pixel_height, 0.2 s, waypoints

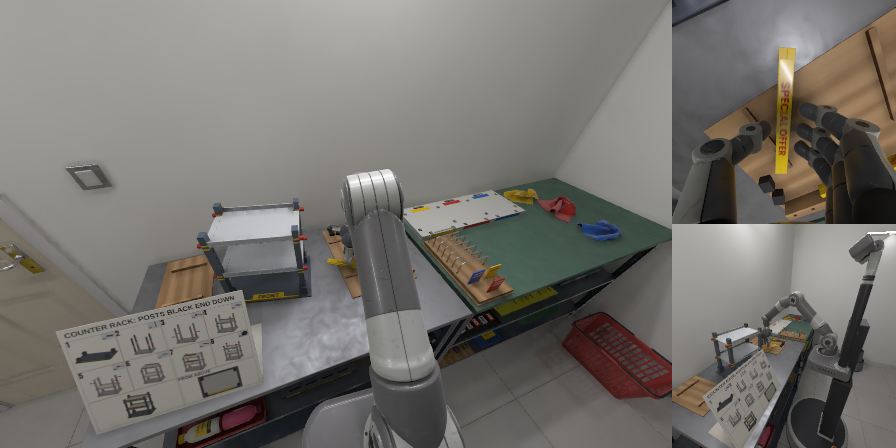R 65 733 672, 0 100 0, 26 0 96, 32, tips 0 -29 176, 30 27 178, 0 27 178, -30 27 178. Base. Camera 805, 0 64 77, 100 0 0

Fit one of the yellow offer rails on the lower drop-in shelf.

R350256067500500500500t500500500i500500500m500500500r500500500 B500500500
